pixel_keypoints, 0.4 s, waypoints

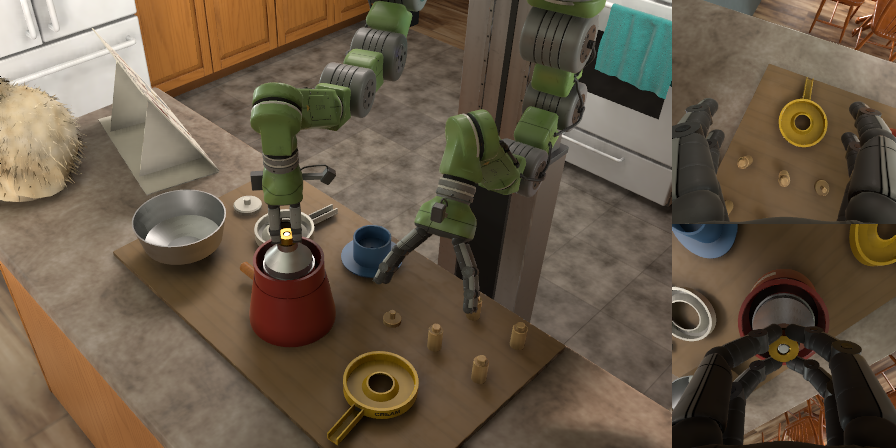R -89 17 1319, 2 78 62, 7 62 -78, 2, tips 19 -9 145, 18 9 146, -18 9 145, -18 -10 145. L 143 105 1164, -28 96 4, -89 -27 36, 126, tips 18 74 147, 18 -75 146, -18 -75 146, -18 74 146. Base. Camera 1057, -1 -78 -63

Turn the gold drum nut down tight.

R446430500452508498448516502t499506497i500489495m500490496r500511495 L610489500t500499500i500500500m500500500r500500500 B500500500
